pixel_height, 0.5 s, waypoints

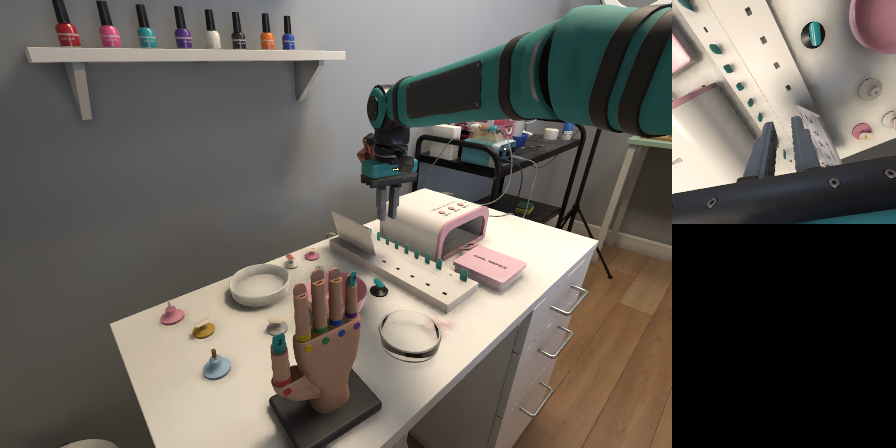R 109 304 706, 0 100 -1, -90 -1 -43, 18. Camera 435, 0 42 91, 100 1 0

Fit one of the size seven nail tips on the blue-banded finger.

R388222081501471499500
